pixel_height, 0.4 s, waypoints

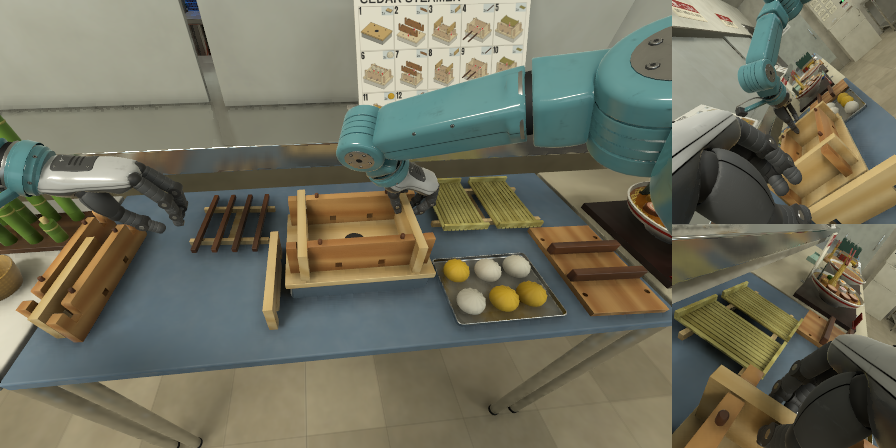R 140 377 429, 0 97 22, 100 -2 9, 11, tips 16 33 125, 24 59 126, 6 59 125. L -250 290 303, 39 91 12, -88 40 -26, 18, tips 15 -30 124, 24 -63 126, 7 -64 125. Base. Head -5 45. Camera 497, 0 70 71, 100 0 0

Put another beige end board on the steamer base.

R405208118500500500501t500499500i500501500m500501500 L187224167497508512500t500501500i500500500m500501500 B500500500 E500500
